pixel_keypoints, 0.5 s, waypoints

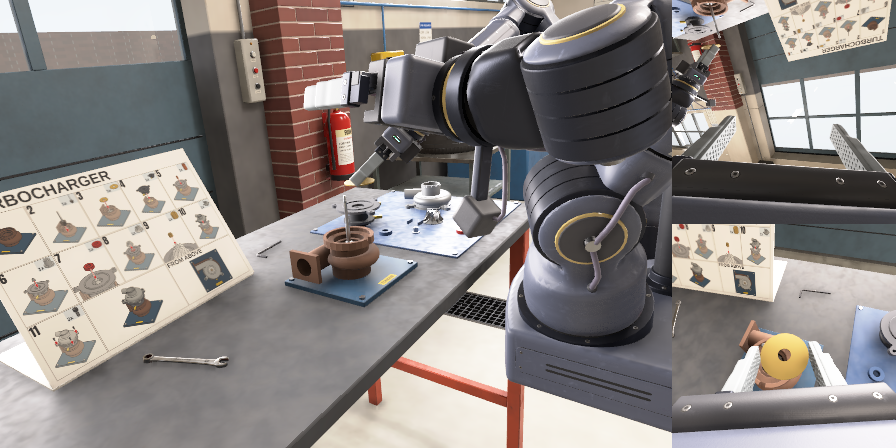R 49 -94 899, -64 64 42, 27 -33 90, 56. L 33 -112 459, -52 -15 84, -85 -2 -53, 110. Base. Camera 394, -10 -94 -32

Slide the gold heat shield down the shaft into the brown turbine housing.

R556399508509476497513460494 L624313500 B500500500
